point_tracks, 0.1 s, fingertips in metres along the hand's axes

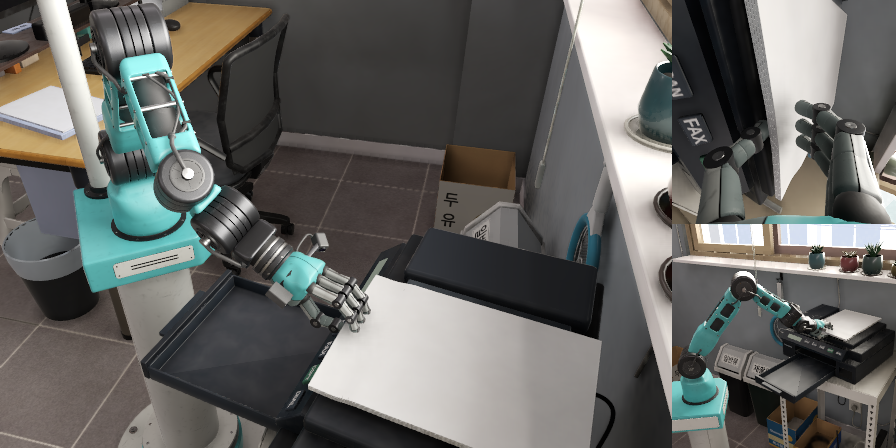R 19 137 811, 78 63 0, 47 -58 -67, 22, tips 0 -20 122, 19 17 123, 0 17 123, -19 17 123. Camera 795, 0 -81 -59
0: (282.7, 266.3, 0.811)
1: (341.7, 326.8, 0.825)
2: (356.0, 313.1, 0.797)
3 thumb: (0.000, -0.020, 0.122)
4 index: (0.019, 0.017, 0.123)
5 middle: (0.000, 0.017, 0.123)
6 ring: (-0.019, 0.017, 0.123)

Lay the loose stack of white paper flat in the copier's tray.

0: (284.4, 266.2, 0.810)
1: (343.7, 326.7, 0.823)
2: (357.8, 313.2, 0.795)
3 thumb: (0.000, -0.018, 0.122)
4 index: (0.019, 0.017, 0.124)
5 middle: (0.000, 0.017, 0.124)
6 ring: (-0.019, 0.017, 0.124)
